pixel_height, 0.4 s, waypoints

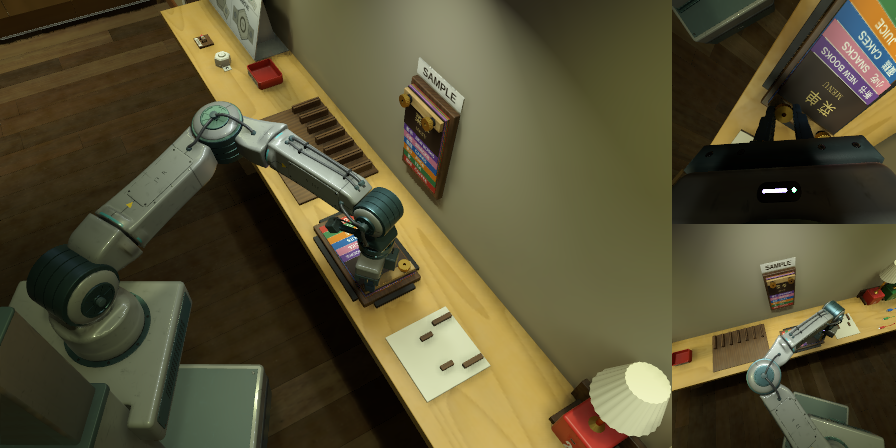R 63 937 579, 0 100 0, 32 0 95, 24. Base. Camera 984, -1 79 61, 100 1 0

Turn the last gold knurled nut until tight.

R371278047500501500520 B500500500
